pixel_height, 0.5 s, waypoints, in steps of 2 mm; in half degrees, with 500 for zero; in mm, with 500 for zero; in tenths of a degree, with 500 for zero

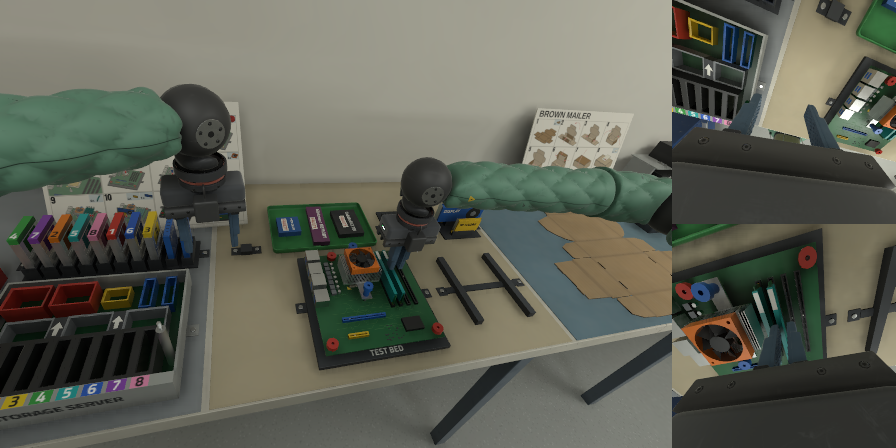R 201 499 492, 0 100 0, 97 0 24, 10. L -154 397 400, 0 100 0, 94 0 34, 60. Base. Camera 1380, 9 64 77, 99 -14 0

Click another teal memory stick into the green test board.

R413212446500501500508 L211240491 B500500500
